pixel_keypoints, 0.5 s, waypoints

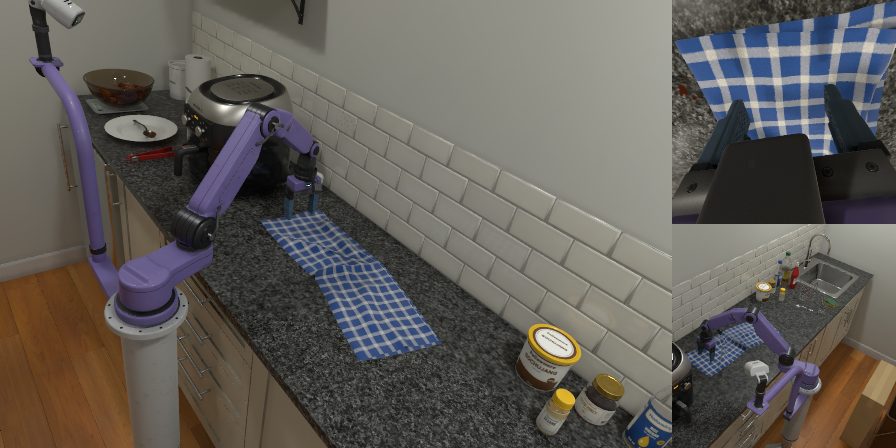R -112 -37 1449, -15 84 52, 79 -21 58, 77. Camera 809, 16 -83 -53

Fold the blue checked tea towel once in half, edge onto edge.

R456428511437482510466472513
